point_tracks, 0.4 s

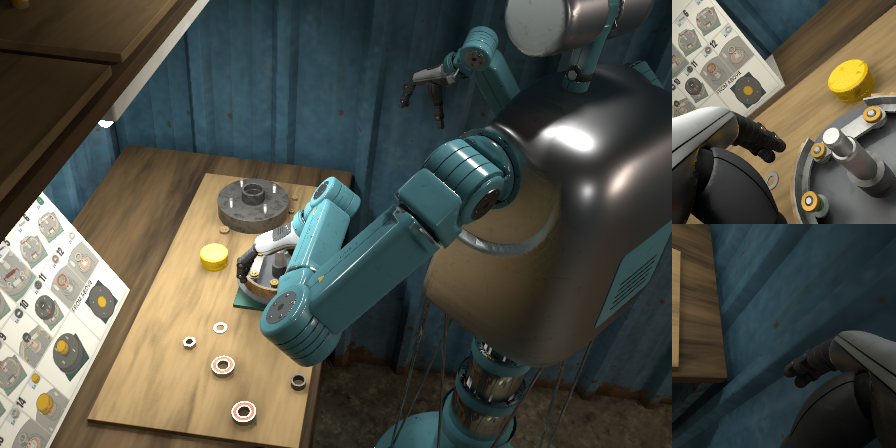R 200 -259 1465, -7 77 63, -65 -52 56, 96, tips 15 -12 123, 21 106 124, 4 106 125. L -121 100 1232, -8 78 62, 99 2 10, 96, tips 16 12 123, 23 -105 124, 7 -106 125. Base. Camera 962, 7 -77 -63
0: (429.5, 64.2, 1.390)
1: (439.3, 122.8, 1.433)
2: (403.1, 102.0, 1.497)
3: (0.015, -0.012, 0.123)
4: (0.021, 0.106, 0.124)
5: (0.004, 0.106, 0.125)
10: (274.3, 226.7, 1.157)
11: (302.7, 274.5, 1.237)
12: (243.2, 273.5, 1.226)
13: (0.016, 0.012, 0.123)
14: (0.023, -0.105, 0.124)
15: (0.007, -0.106, 0.125)
base: (0.000, 0.000, 0.000)

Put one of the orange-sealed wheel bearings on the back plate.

10: (274.0, 221.5, 1.148)
11: (299.9, 269.9, 1.228)
12: (245.5, 269.0, 1.218)
13: (0.016, 0.001, 0.124)
14: (0.024, -0.094, 0.125)
15: (0.007, -0.098, 0.125)
